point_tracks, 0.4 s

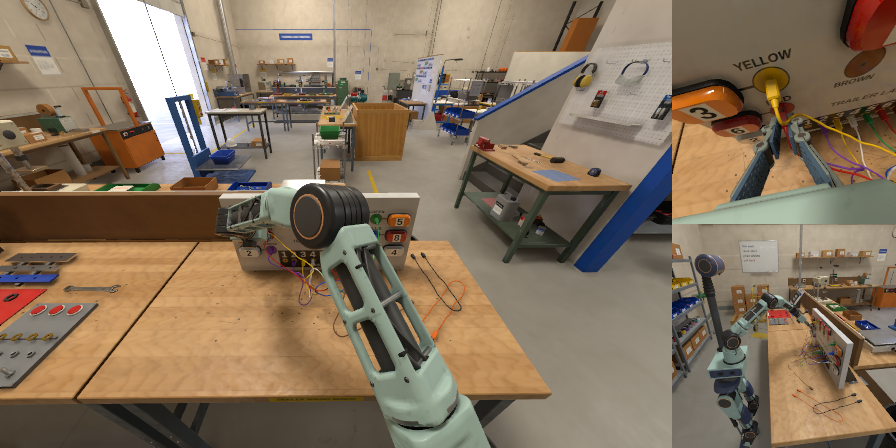R -269 51 845, 0 20 98, 100 -3 1, 13. Base. Head 0 34. Camera 728, 0 -83 -56
0: (252.3, 231.6, 0.727)
1: (259.4, 236.8, 0.845)
2: (268.1, 236.5, 0.845)
base: (0.000, 0.000, 0.000)
head: (0.000, 0.595)

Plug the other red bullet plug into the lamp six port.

0: (254.3, 228.4, 0.744)
1: (262.6, 233.5, 0.862)
2: (267.8, 233.4, 0.862)
